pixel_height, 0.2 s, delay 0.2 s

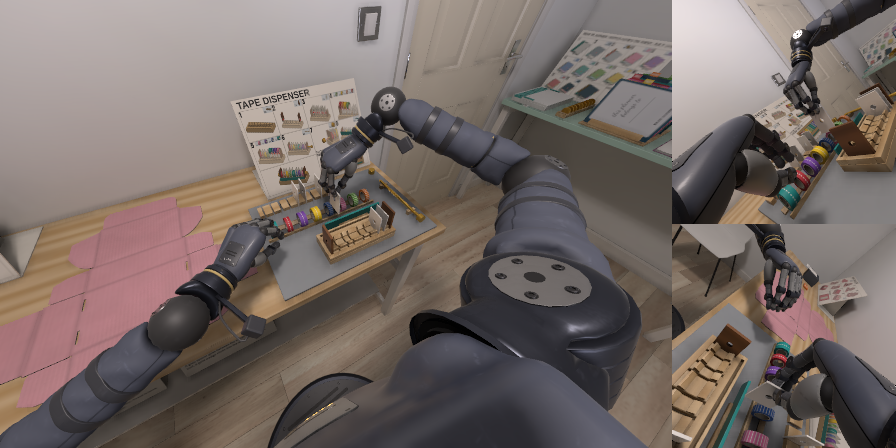R -2 375 446, -13 99 4, -89 -10 -44, 0, tips 15 40 124, 24 52 125, 7 53 125, -9 40 59, -21 40 54. L -132 395 299, 26 70 66, -24 71 -66, 5, tips 15 -36 125, 21 -57 125, 4 -57 126, -13 -58 122, -28 -59 109. Base. Head -34 49. Camera 514, 0 75 66, 100 0 0

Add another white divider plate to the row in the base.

R362202132504500495500t502516494i498492497m499493497r499502498l500501499 L275240119500500500499t500500500i500500500m500501499r500499500l500500500 B500500500 E500500
